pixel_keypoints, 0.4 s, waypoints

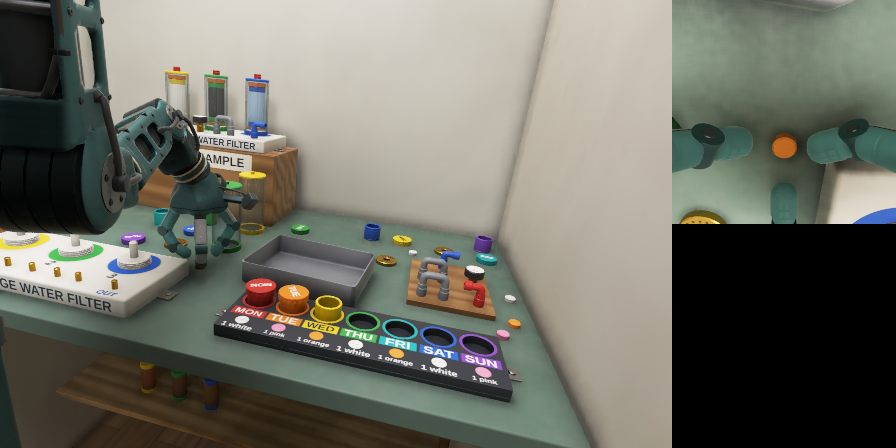R -242 63 700, -9 95 31, -63 18 -75, 38, tips 0 -31 139, 22 13 137, -22 13 137. Base. Camera 317, 9 -95 -31

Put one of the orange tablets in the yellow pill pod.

R363454500376546494352556506t500506498i496497499m504497499 B500500500
